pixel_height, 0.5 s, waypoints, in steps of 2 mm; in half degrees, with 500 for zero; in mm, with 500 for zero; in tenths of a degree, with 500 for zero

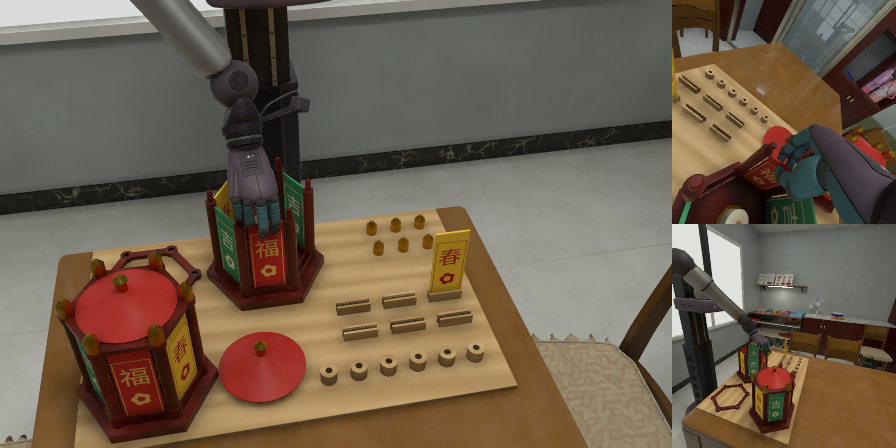R -115 782 901, 2 100 0, 26 -1 -97, 0, tips 17 43 121, 22 58 123, 4 57 121, -10 40 66, -21 39 60. Base. Camera 1756, 0 65 76, 100 0 0

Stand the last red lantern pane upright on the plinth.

R266221490500500500507t500497500i500503500m500503500r500500500l500501500
